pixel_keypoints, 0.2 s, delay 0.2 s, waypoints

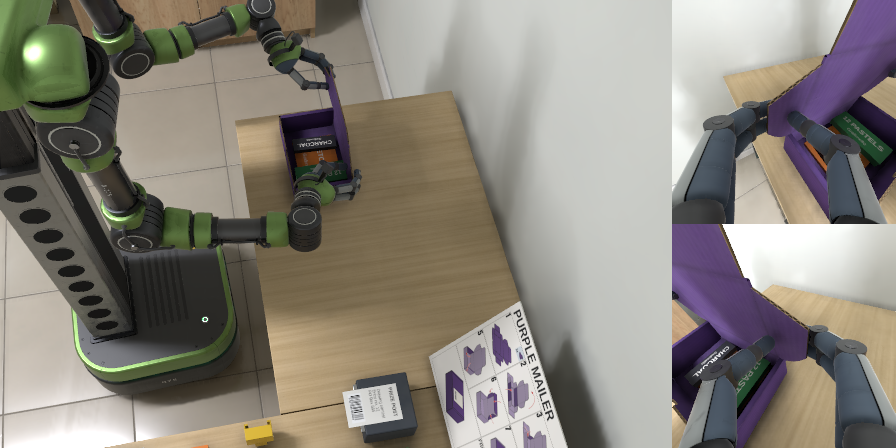R 28 -120 1781, 64 -39 66, 71 63 -32, 23, tips 0 -19 145, 12 18 147, -12 25 147. L -26 -357 1907, 85 50 18, -38 81 -45, 13, tips 0 13 146, 12 -15 147, -12 -20 147. Base. Camera 2434, 2 -48 -88

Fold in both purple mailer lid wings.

R453416517495401507500418507t500507500i500497500m500498500 L436281482481307494481294492t500500500i500505500m500499500 B500500500
